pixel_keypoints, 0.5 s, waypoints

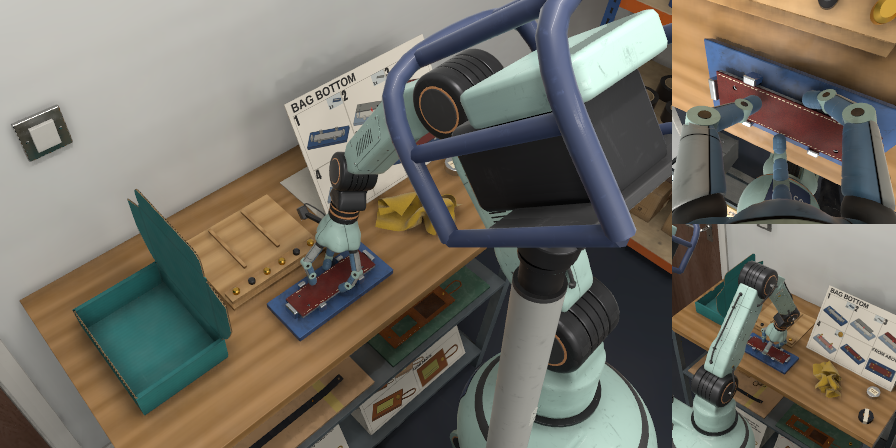R -14 108 1308, -19 82 54, 87 -12 48, 58, tips 0 -37 146, 34 12 146, -35 13 146. Base. Camera 1095, 0 -66 -75

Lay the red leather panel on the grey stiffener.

R504503497466581487518567506t500473500i524522500m480519500 B500500500
